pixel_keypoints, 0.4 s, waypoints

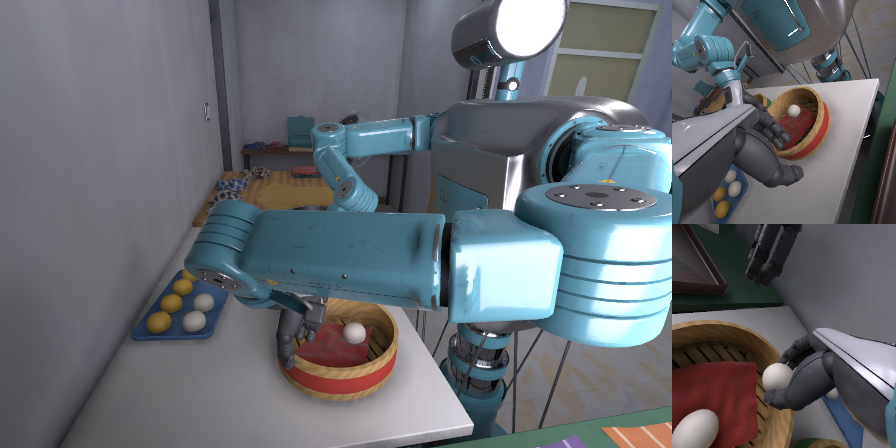R -49 153 648, -4 93 36, -85 16 -51, 40, tips 15 19 125, 21 74 125, 4 74 125. L -53 172 461, -3 93 36, -34 32 -88, 40, tips 15 -20 124, 21 -75 125, 4 -75 125. Base. Camera 1274, 3 -93 -36

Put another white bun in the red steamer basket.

R507567449515645447494656458t500502499i500498500m500499500 L461568500451703495472658504t500500500i500500500m500500500 B500500500
